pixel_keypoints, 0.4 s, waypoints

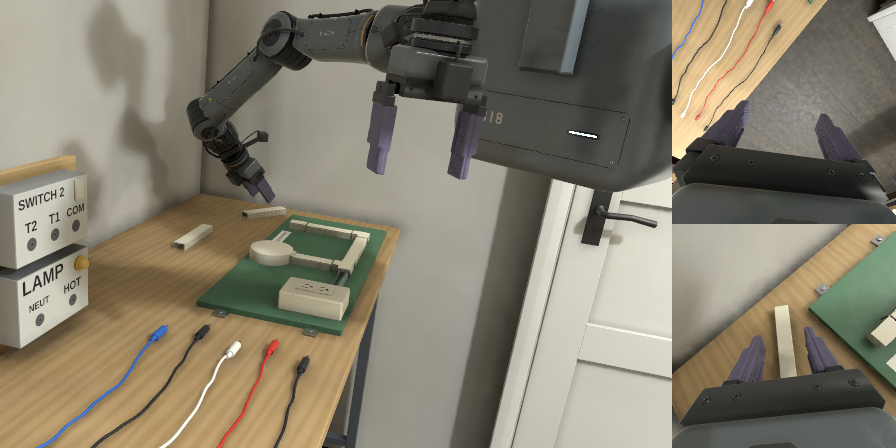R -197 -82 1542, 39 63 68, 70 28 -66, 56. L 93 -68 653, -14 94 31, 93 2 37, 94. Base. Camera 451, 12 -95 -29

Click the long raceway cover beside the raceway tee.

R403410505417451504433462504 L602246500 B500500500
